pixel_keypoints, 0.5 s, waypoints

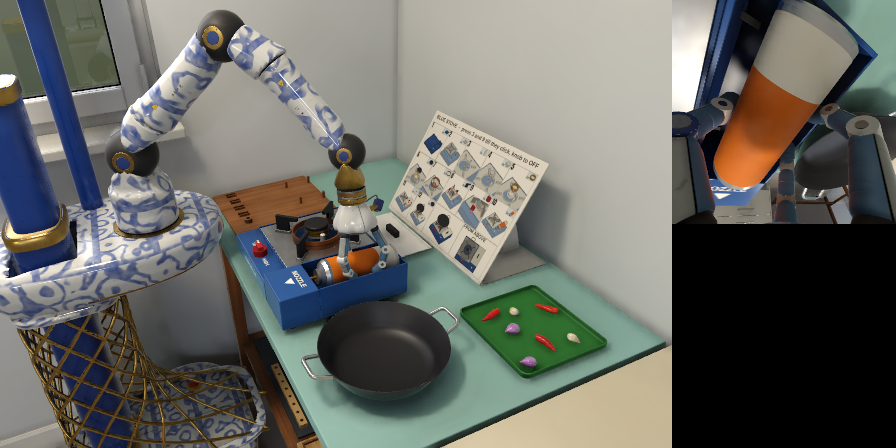R 52 95 1150, 12 94 32, 38 25 -89, 64, tips 0 -57 146, 26 18 145, -24 19 145. Base. Camera 738, -5 -87 -50

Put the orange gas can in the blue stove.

R517483498514553501533574494t500497500i504503500m496502500 B500500500
